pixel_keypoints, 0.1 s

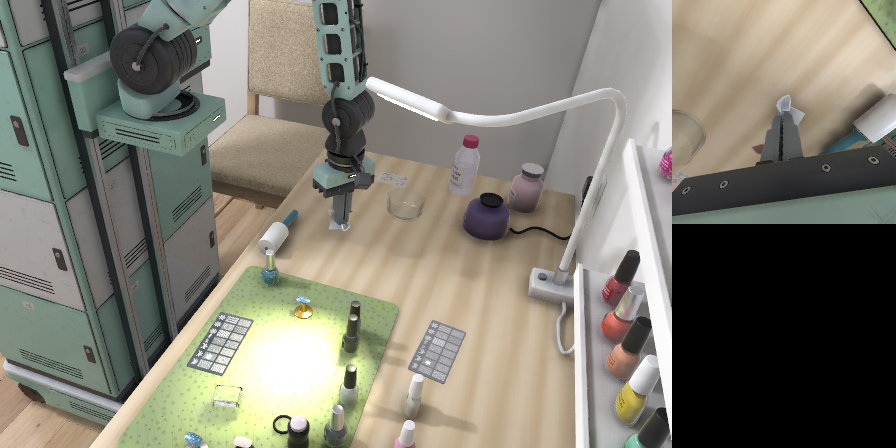R 10 -14 1090, -5 81 59, -83 29 -48, 2. Camera 674, 5 -81 -59

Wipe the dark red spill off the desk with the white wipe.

R502393536502468533496472536
